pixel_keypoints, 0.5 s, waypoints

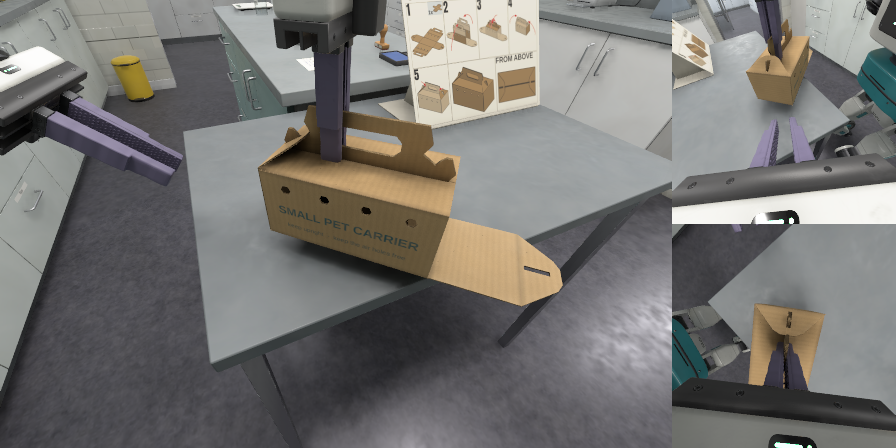R -3 -93 356, 0 72 69, 38 -64 67, 4. L -213 -72 366, 78 43 45, 4 69 -72, 21. Base. Head -5 44. Camera 335, 0 -72 -69

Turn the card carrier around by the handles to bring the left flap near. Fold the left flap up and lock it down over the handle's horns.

R495213500489386519504385481 L170402618273488612288459603 B500500500 E499500
